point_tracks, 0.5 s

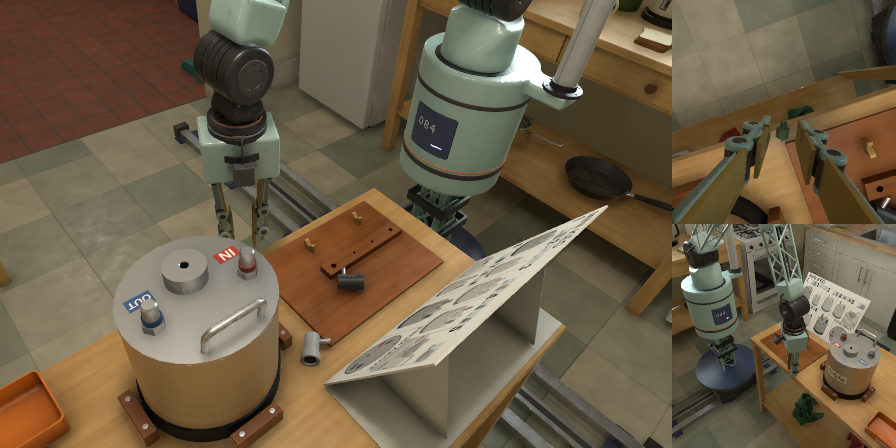R -173 24 920, -9 72 69, 96 -13 26, 34. Camera 720, 9 -72 -69
0: (239.9, 186.0, 0.838)
1: (228.3, 237.5, 0.913)
2: (257.1, 233.7, 0.927)

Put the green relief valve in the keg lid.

0: (240.6, 196.8, 0.854)
1: (229.1, 246.5, 0.929)
2: (257.4, 242.7, 0.943)
